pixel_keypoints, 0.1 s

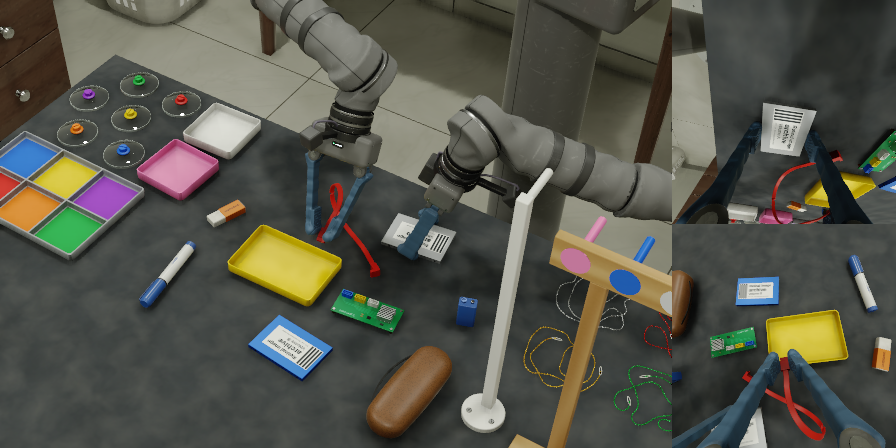R -20 7 1617, -23 91 35, -88 -35 33, 12. L 132 12 1690, -29 57 77, -43 64 -64, 68. Camera 1229, 0 -70 -71

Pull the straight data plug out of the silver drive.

R496421492475531495466522494 L610443500573534502592486498
